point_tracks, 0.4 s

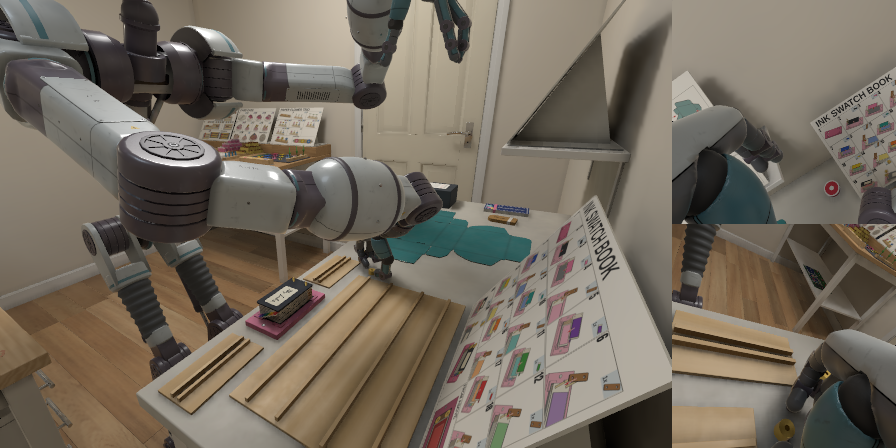R 94 123 817, 2 93 36, -46 -31 83, 19, tips 24 31 133, 25 85 135, 9 54 93. L 166 -338 639, 2 93 36, -84 -18 51, 119, tips 22 14 152, 30 -130 154, 6 -130 154. Base. Camera 412, -2 -93 -36
0: (373.1, 227.4, 0.774)
1: (376.2, 274.4, 0.801)
2: (367.9, 267.8, 0.833)
3: (0.024, 0.031, 0.133)
4: (0.025, 0.085, 0.135)
5: (0.009, 0.054, 0.093)
10: (422.7, -18.3, 0.596)
11: (386.0, 57.0, 0.674)
12: (454.0, 50.5, 0.604)
13: (0.022, 0.014, 0.152)
14: (0.030, -0.130, 0.154)
15: (0.006, -0.130, 0.154)
base: (0.000, 0.000, 0.000)

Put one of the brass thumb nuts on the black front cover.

0: (372.9, 229.2, 0.775)
1: (376.3, 276.0, 0.802)
2: (368.0, 269.4, 0.834)
5: (0.009, 0.054, 0.094)
10: (422.7, -18.4, 0.596)
11: (385.9, 57.0, 0.674)
12: (454.0, 50.4, 0.603)
